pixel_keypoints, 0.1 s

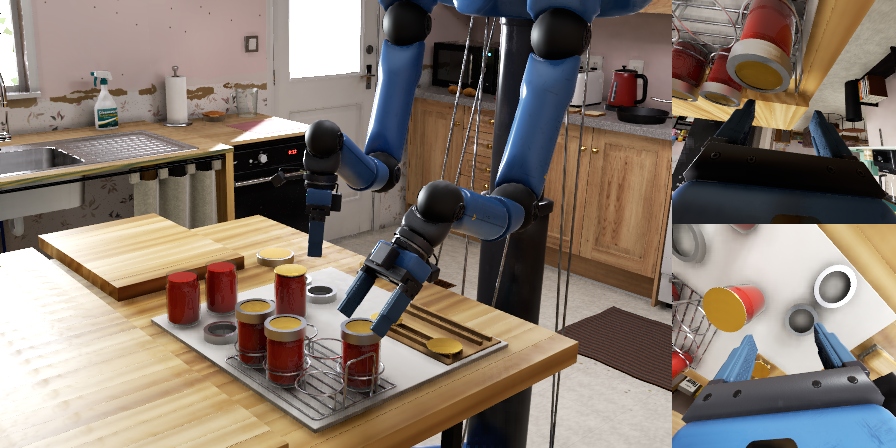R -43 47 1639, -8 98 16, -1 -16 99, 80. L 43 147 1254, -57 81 -15, 57 25 -78, 77. Base. Camera 669, 1 -95 -30

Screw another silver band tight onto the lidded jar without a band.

R486470512480563516486545515 L568546499545655499508623499 B500500500
